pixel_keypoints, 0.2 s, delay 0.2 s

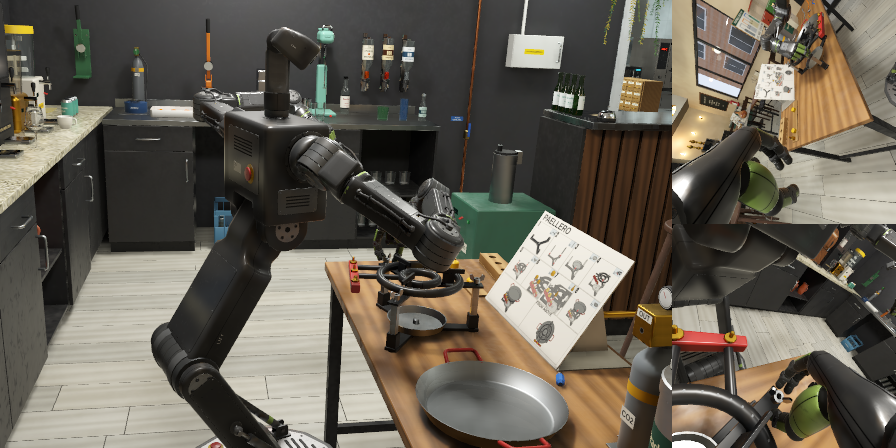R 141 89 1795, -8 96 27, -77 -23 59, 26, tips 15 26 124, 24 67 125, 6 67 125, -10 41 62, -22 40 57. L -35 -229 2263, 34 83 43, -61 -15 78, 26, tips 16 -26 125, 24 -67 125, 6 -67 125, -10 -40 66, -21 -39 60. Base. Camera 734, 5 -96 -28

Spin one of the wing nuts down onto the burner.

R557472496560540495543532498t500500500i500500500m500500500r500500503l501500502 L476351500486397498492399502t500501500i500500500m500500501r500499499l500500500 B500500500
